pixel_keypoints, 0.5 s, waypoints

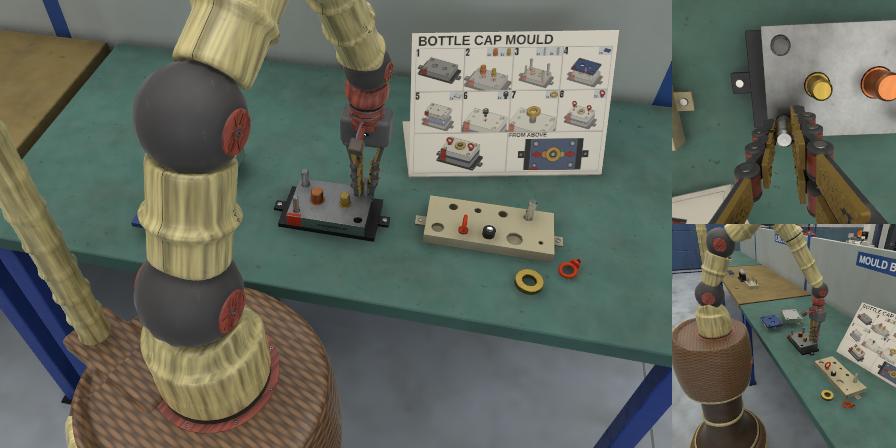R 60 -82 1253, 2 67 74, -98 -15 16, 14. Base. Camera 1807, -2 -67 -75

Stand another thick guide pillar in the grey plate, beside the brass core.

R529376507533445507523442505 B500500500
